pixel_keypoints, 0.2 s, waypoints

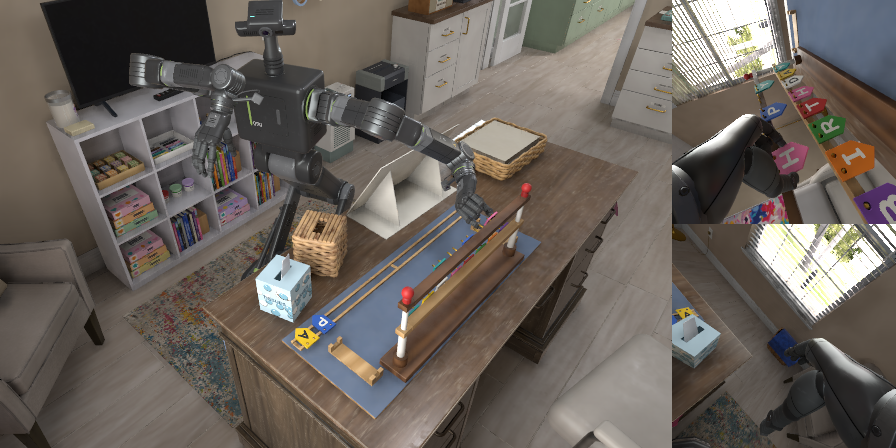R -317 -169 1331, 1 78 62, -43 57 -70, 96, tips 15 -12 123, 21 106 124, 4 106 125, -13 107 122, -28 104 102. L 418 -7 1340, 67 71 -24, 69 -46 56, 27, tips 15 -18 124, 15 -74 125, 7 -45 62, -10 -42 56, -22 -42 50. Base. Camera 1838, -1 -78 -62

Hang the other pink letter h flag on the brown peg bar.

R378349500 L619453498652493495647501502t501488498i501511498m500500500r500501501l500500500 B500500500
